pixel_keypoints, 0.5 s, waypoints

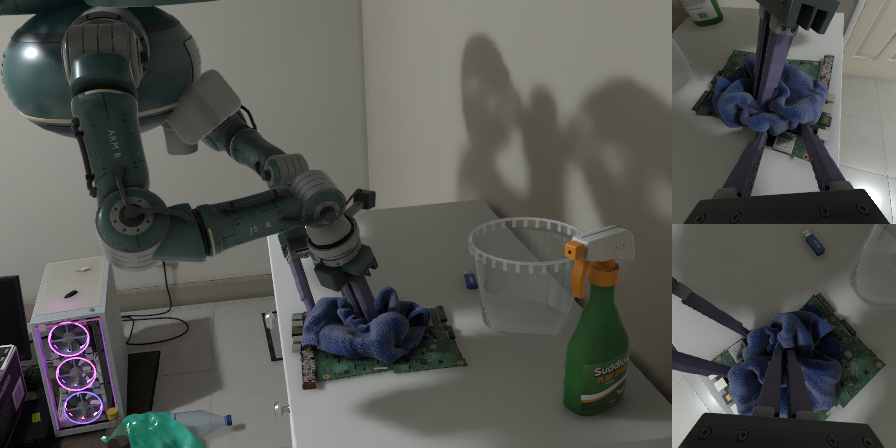R 44 128 1109, 30 69 66, 77 23 -59, 6. L -6 127 1156, 32 91 -28, -91 20 -37, 50. Camera 1512, -6 -93 -37

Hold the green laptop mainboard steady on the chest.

R521553501538633499550640501 L469528507470647512512630512
